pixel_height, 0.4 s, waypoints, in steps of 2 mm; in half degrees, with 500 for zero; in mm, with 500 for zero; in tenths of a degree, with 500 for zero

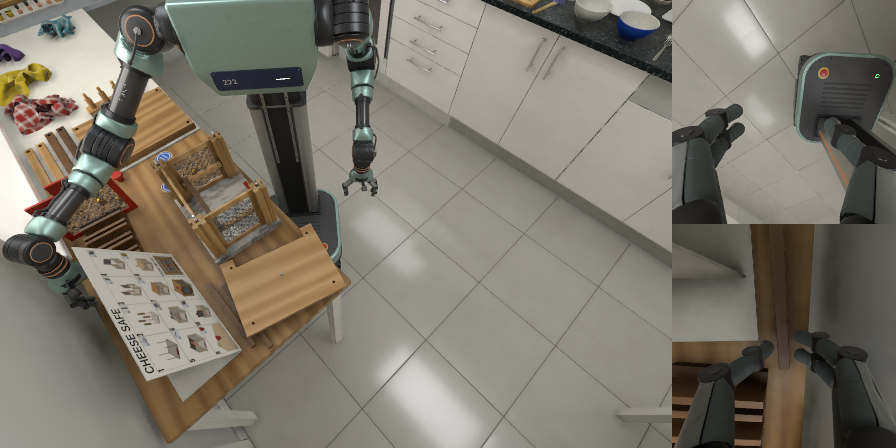R -697 896 300, 9 99 -13, -70 -4 -71, 22, tips 0 -20 146, 12 19 147, -12 19 146. L 76 1078 788, 0 100 -1, -100 0 -7, 90, tips 0 54 145, 12 -53 147, -12 -53 147. Base. Camera 1734, -2 86 51, 100 2 0

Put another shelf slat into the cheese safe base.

R102297410501501500501i500499500m500500500 L359191328t500500501i500500500m500500500 B500500500
